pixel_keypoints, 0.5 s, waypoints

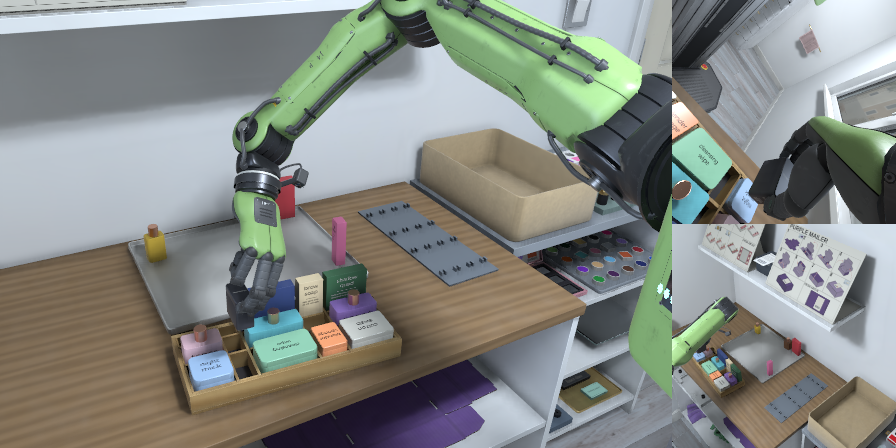R -129 98 853, -42 87 25, 43 43 -79, 50, tips 17 12 125, 20 77 125, 4 77 125, -10 40 66. Base. Camera 662, 2 -88 -48

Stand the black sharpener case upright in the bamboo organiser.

R442541531403632523415665538t500508500i500496499m500497499r500500500 B500500500
